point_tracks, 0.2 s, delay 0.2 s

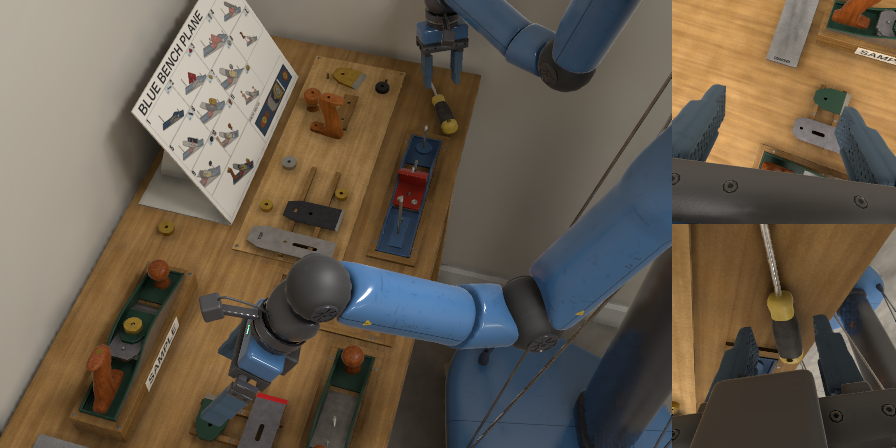R 218 -301 1730, 6 79 61, 98 -18 13, 50. L -144 203 1075, -56 59 59, 10 -65 75, 94. Base. Camera 1269, 0 -60 -80
0: (441.4, 23.2, 1.657)
1: (424.1, 80.0, 1.726)
2: (456.5, 74.8, 1.735)
10: (270.4, 333.1, 1.005)
11: (231.2, 346.8, 1.118)
12: (213.1, 417.4, 1.032)
base: (0.000, 0.000, 0.000)

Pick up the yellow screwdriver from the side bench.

0: (441.3, 29.0, 1.663)
1: (424.0, 85.3, 1.733)
2: (456.3, 80.1, 1.742)
10: (270.4, 333.7, 1.005)
11: (231.1, 347.3, 1.118)
12: (213.1, 418.0, 1.032)
